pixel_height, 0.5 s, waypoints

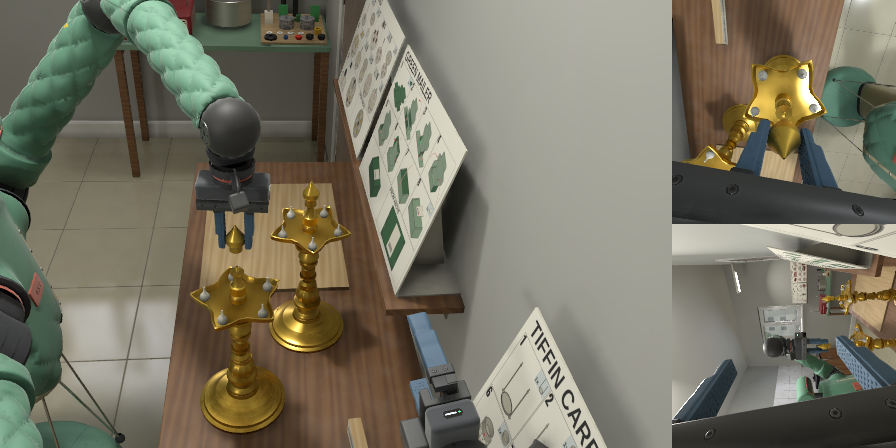R 123 552 500, -20 -7 98, 14 99 9, 110. L -130 678 859, 0 100 0, -100 0 0, 32. Camera 1087, 3 59 80, 100 -5 0

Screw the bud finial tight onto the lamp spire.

R420360533 L236252380500500499468
